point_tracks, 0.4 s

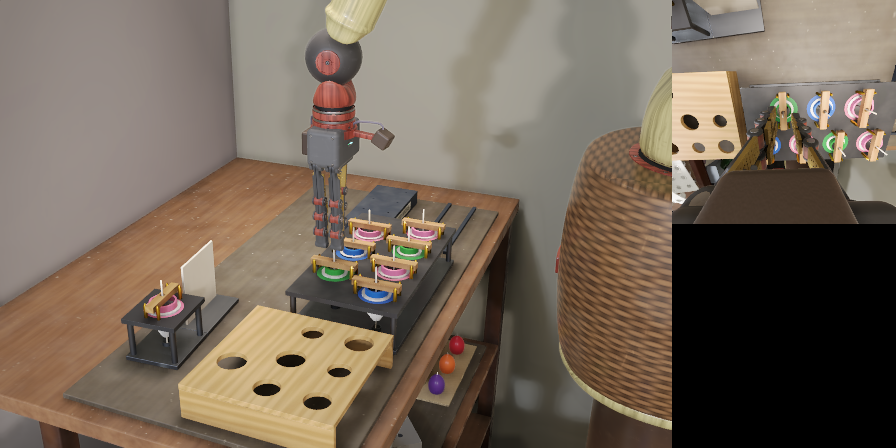R -3 13 1266, 0 91 41, 39 -38 84, 24. Base. Camera 687, 0 -91 -41
0: (333.0, 159.1, 1.217)
1: (327.7, 236.5, 1.247)
2: (338.6, 225.7, 1.285)
base: (0.000, 0.000, 0.000)

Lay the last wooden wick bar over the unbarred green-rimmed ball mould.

0: (357.6, 104.5, 1.219)
1: (351.9, 183.1, 1.250)
2: (362.1, 173.8, 1.287)
